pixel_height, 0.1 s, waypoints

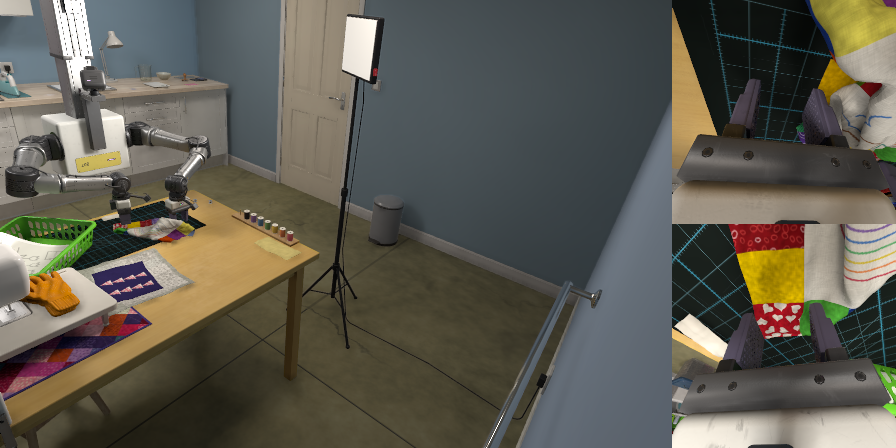R -851 898 1629, -1 100 0, 52 0 -86, 50. L -637 912 1694, 0 100 0, -61 0 -79, 46. Base. Camera 946, 4 46 89, 100 -9 0

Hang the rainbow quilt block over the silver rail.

R124221031499501499500 L170224023500500500500
